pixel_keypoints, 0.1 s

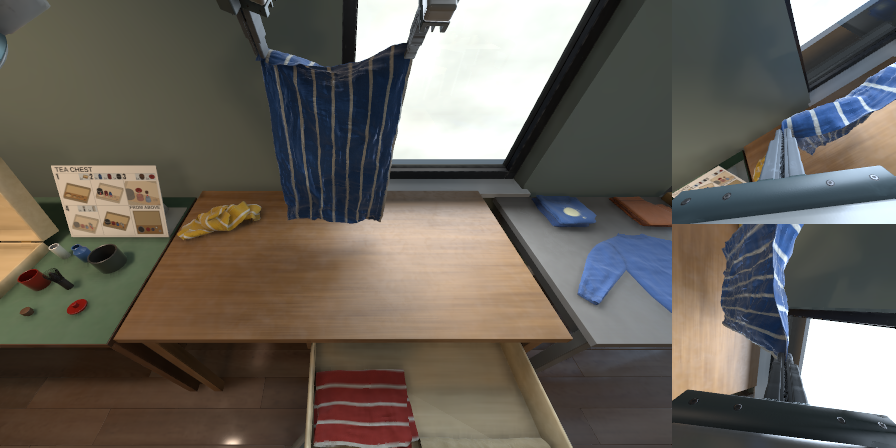R 168 -390 564, -1 8 100, 1 -100 8, 2. L -169 -392 563, 0 12 99, 92 40 -5, 3. Base. Head 0 45. Camera 1578, 0 -70 -71

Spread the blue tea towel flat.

R594161498573244499573234498 L403156500430241499418234500 B500500500 E500499
